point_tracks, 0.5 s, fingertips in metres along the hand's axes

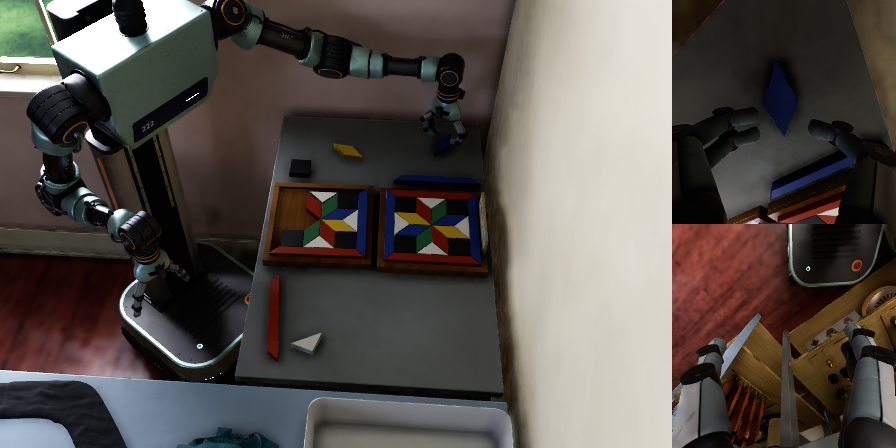R -436 170 1729, 1 66 76, 64 -58 50, 126, tips 0 -75 146, 12 74 147, -12 74 147. L 310 -246 2010, 3 68 73, 74 48 -47, 48, tips 0 33 130, 12 -32 130, -12 -32 131. Base. Camera 1402, -1 -66 -75
0: (149.3, 261.8, 1.638)
1: (136.3, 310.4, 1.692)
2: (181.6, 273.3, 1.765)
3 thumb: (0.000, -0.075, 0.146)
4 index: (0.012, 0.074, 0.147)
5 middle: (-0.012, 0.074, 0.147)
10: (446.0, 104.4, 1.922)
11: (452.0, 142.7, 1.994)
12: (432.8, 132.9, 2.026)
13 thumb: (0.000, 0.033, 0.130)
14 index: (0.012, -0.032, 0.130)
15 middle: (-0.012, -0.032, 0.131)
base: (0.000, 0.000, 0.000)

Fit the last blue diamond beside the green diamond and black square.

0: (149.2, 261.8, 1.638)
1: (136.3, 310.4, 1.692)
2: (181.5, 273.2, 1.765)
10: (448.1, 103.3, 1.927)
11: (454.2, 139.7, 2.007)
12: (432.6, 132.1, 2.029)
14 index: (0.012, -0.032, 0.131)
15 middle: (-0.012, -0.032, 0.130)
